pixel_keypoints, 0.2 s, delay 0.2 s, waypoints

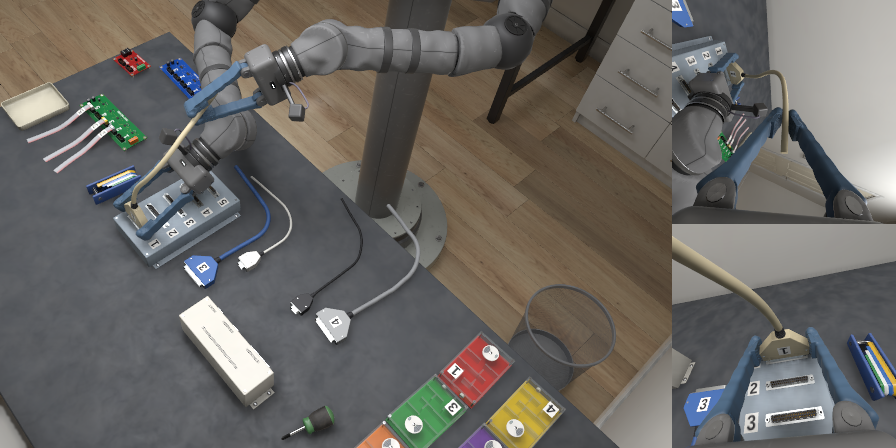R -384 -12 1206, -73 68 -4, -64 -66 40, 68. L -241 -192 1082, -90 44 2, -24 -45 -86, 5. Camera 1073, 8 -57 -82

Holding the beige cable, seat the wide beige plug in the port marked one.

R348430509313514511292475508 L422289503357329505363340501
